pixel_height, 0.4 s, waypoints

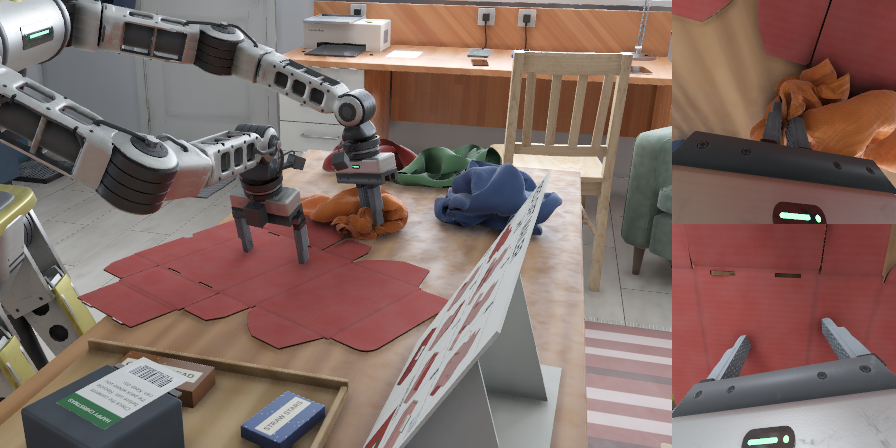R -103 517 1236, 11 97 23, 90 0 -45, 100. L 74 503 1357, 18 98 -8, -73 19 66, 9. Base. Camera 534, 0 35 93, 100 -1 0

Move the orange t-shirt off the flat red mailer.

R274249016500483500500 L360215026501500501497 B500500500
